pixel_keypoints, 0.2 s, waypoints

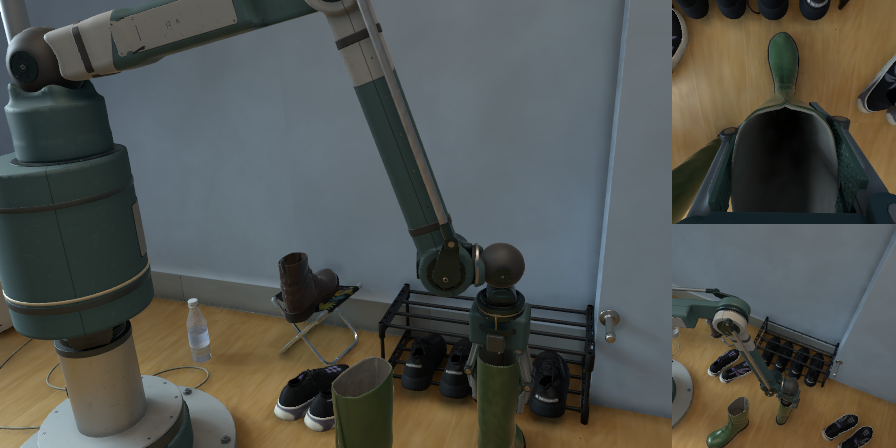R 339 350 1172, 11 90 42, 91 8 -41, 81. Camera 1002, -6 -94 -33

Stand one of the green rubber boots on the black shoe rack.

R661680500639742498682756502
